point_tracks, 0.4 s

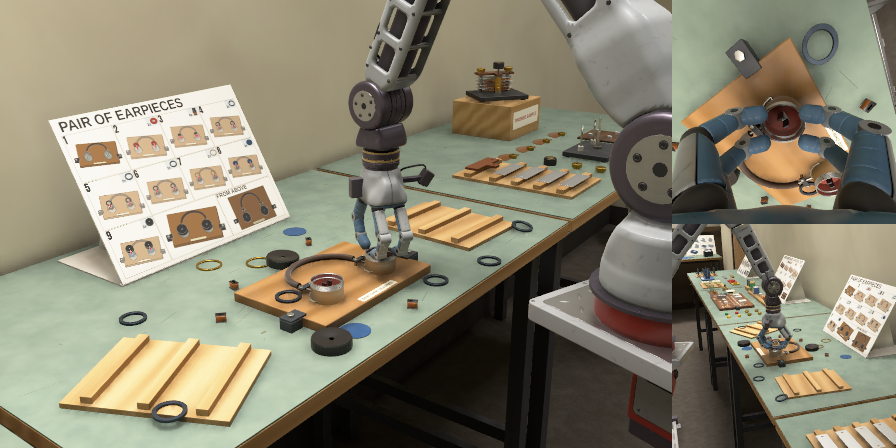R 75 48 1251, 2 94 34, 33 31 -89, 30, tips 18 -23 130, 18 23 131, -18 23 130, -18 -23 131. Camera 1336, -2 -94 -34
0: (379.9, 182.6, 1.210)
1: (374.3, 246.7, 1.273)
2: (385.7, 257.2, 1.228)
3: (0.018, -0.023, 0.130)
4: (0.018, 0.023, 0.131)
5: (-0.018, 0.023, 0.130)
6: (-0.018, -0.023, 0.131)

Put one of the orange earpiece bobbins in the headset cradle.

0: (381.0, 179.6, 1.205)
1: (375.3, 244.1, 1.268)
2: (386.9, 254.6, 1.223)
3: (0.018, -0.022, 0.130)
4: (0.018, 0.022, 0.131)
5: (-0.018, 0.022, 0.131)
6: (-0.018, -0.022, 0.131)
